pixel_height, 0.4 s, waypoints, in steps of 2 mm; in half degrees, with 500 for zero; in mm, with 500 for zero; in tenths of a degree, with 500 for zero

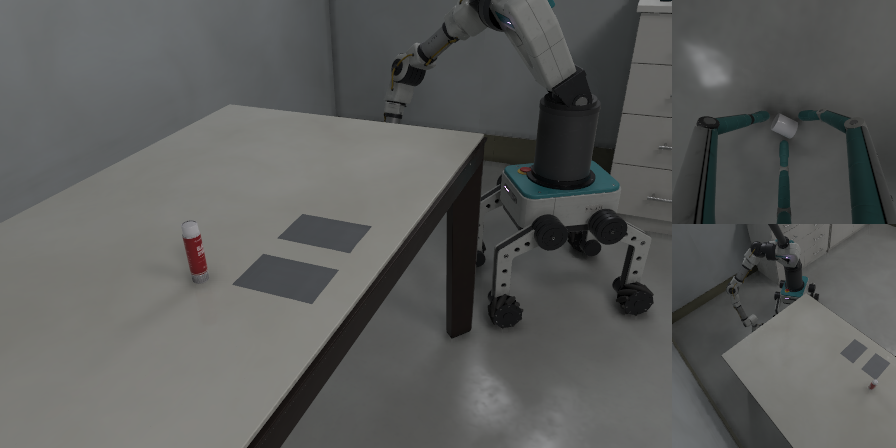R 151 1174 1871, -10 100 -3, -94 -10 -32, 52, tips 0 -32 199, 28 16 199, -28 16 199. Base. Camera 1194, -3 50 87, 100 6 0

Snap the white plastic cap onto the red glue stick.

R394245009500500500488t500506500i494497500m506497500 B500500500
